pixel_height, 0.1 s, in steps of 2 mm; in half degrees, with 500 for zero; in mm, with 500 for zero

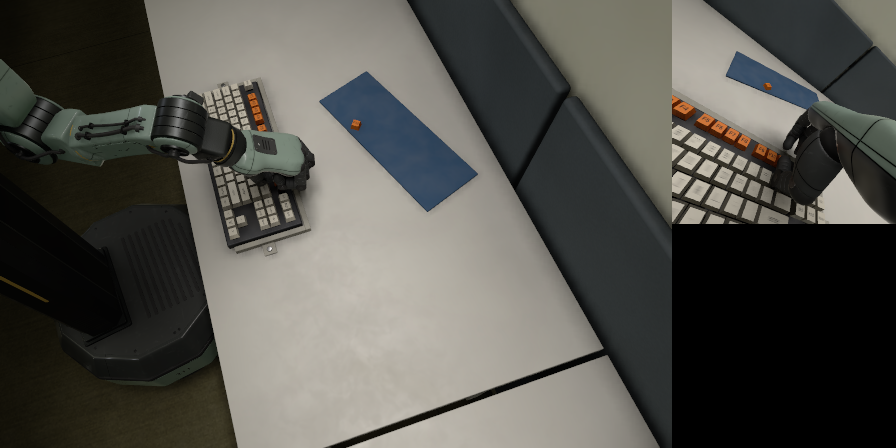R -141 792 483, 0 100 0, 98 0 21, 5, tips 22 39 125, 24 74 131, 8 52 90, -13 49 80. Camera 1620, -5 90 44, 100 5 0

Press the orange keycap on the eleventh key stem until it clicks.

R283177418500500500502t499498506i500500500m500500500r500500500
